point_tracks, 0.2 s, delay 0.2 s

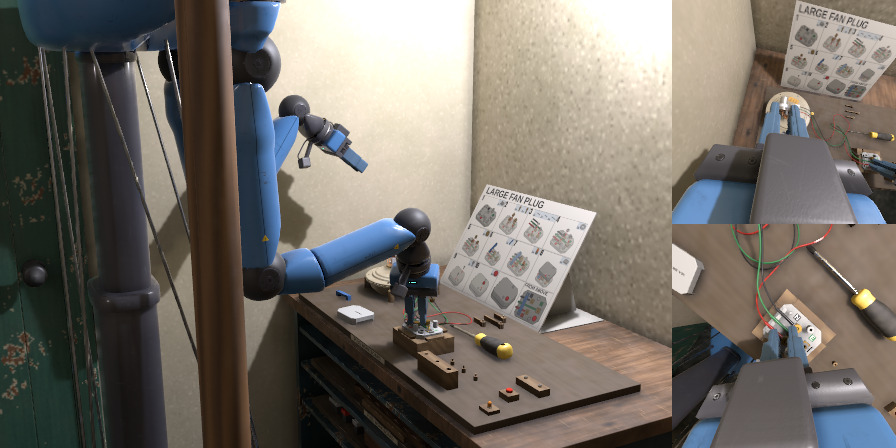R 170 193 1591, 11 84 54, 97 4 -25, 14. L 59 -147 1906, 71 55 45, 41 20 -89, 15. Base. Camera 638, -2 -97 -23
0: (413.3, 268.9, 1.527)
1: (408.1, 314.5, 1.595)
2: (424.3, 315.6, 1.587)
10: (324.2, 135.7, 1.852)
11: (361.4, 165.2, 1.890)
12: (355.3, 163.4, 1.921)
base: (0.000, 0.000, 0.000)

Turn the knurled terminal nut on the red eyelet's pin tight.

0: (428.0, 267.7, 1.532)
1: (409.6, 316.3, 1.583)
2: (419.2, 313.6, 1.598)
10: (324.4, 135.7, 1.852)
11: (361.6, 165.2, 1.891)
12: (355.5, 163.4, 1.922)
